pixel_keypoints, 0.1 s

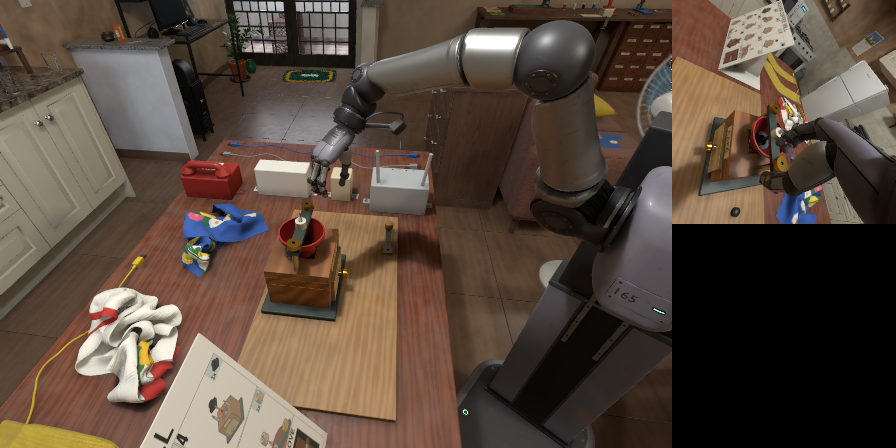R -7 -75 700, -1 76 65, -76 42 -50, 37, tips 13 14 104, 20 64 105, 5 65 106, -8 34 55. Base. Camera 1501, -1 -76 -65

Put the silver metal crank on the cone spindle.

R512349533524424526498437534t500500500m500500500r500500499
